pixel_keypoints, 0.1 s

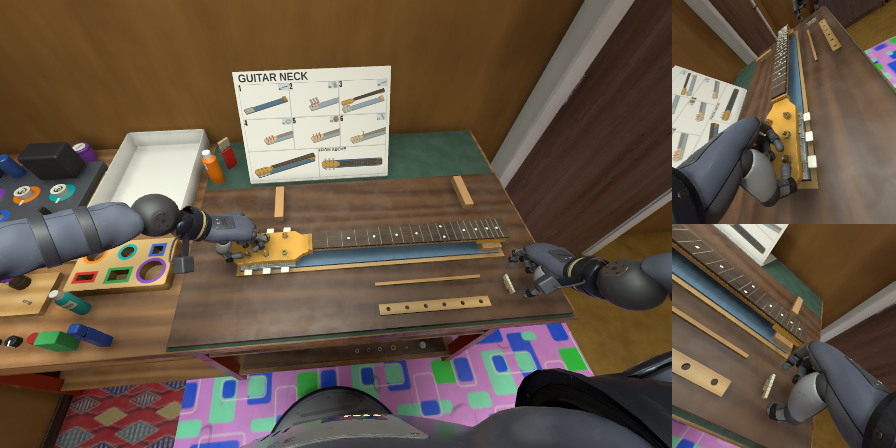R 407 118 637, 0 59 81, -7 -81 58, 36, tips 15 11 125, 15 82 126, 6 43 74, -10 40 66, -22 39 60. L -202 70 666, 2 58 81, -90 37 -24, 10, tips 17 -29 106, 17 -65 108, 6 -43 73, -10 -40 64, -21 -39 59. Base. Head -9 54. Camera 1491, 0 -59 -81

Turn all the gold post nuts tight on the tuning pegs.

R714537500688598497675559503t500500500i500500500m500500500r500500500l500500500 L395495488406542492416539486t500501500i500500500m500500501r500500502l500500500 B500500500
